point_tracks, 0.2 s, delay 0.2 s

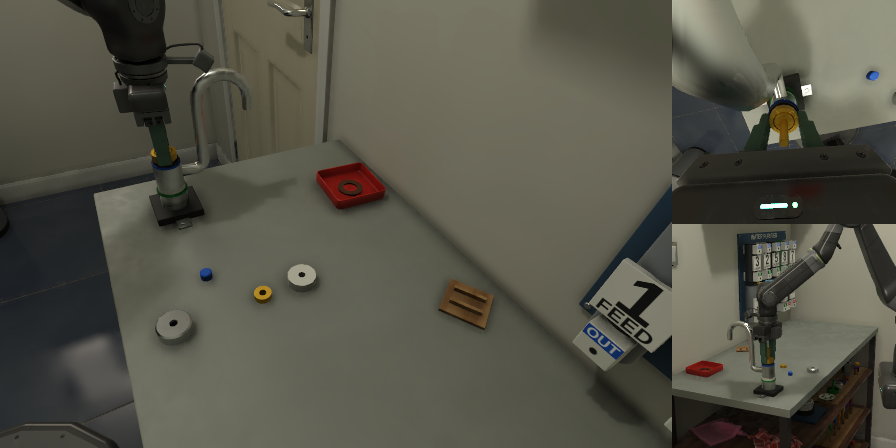R -287 -122 651, -7 75 66, 37 63 -68, 37. Base. Camera 481, 7 -75 -66
0: (144.1, 77.5, 0.572)
1: (160.8, 141.1, 0.670)
2: (163.3, 158.5, 0.631)
base: (0.000, 0.000, 0.000)

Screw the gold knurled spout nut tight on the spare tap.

0: (143.8, 77.4, 0.571)
1: (165.9, 146.5, 0.658)
2: (157.7, 152.1, 0.643)
